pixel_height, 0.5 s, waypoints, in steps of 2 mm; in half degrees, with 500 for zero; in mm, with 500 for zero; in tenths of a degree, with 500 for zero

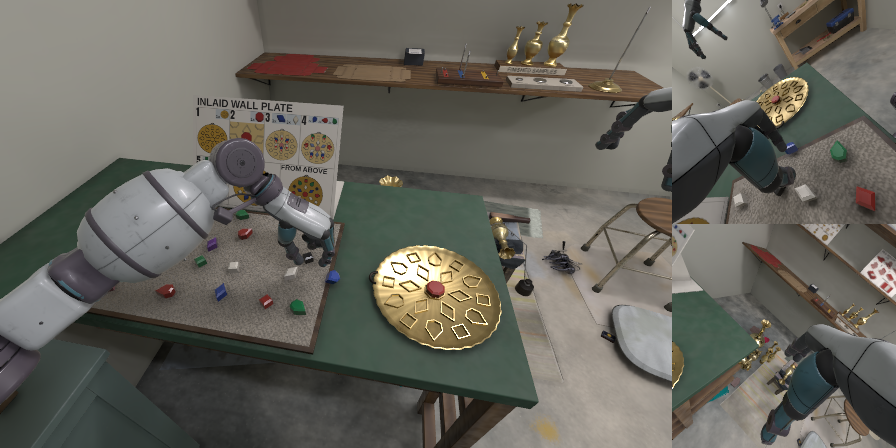R 553 293 500, 0 100 0, -11 0 99, 119, tips 21 -13 152, 30 130 154, 6 130 155. L -54 501 443, 3 100 2, -100 3 10, 17, tips 22 -32 153, 23 -84 155, 8 -54 93. Base. Camera 1433, 0 67 74, 100 0 0

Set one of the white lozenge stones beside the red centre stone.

R636159570500500500500t500500500 L289263454500512500500t500501500i500500500m500500500 B500500500
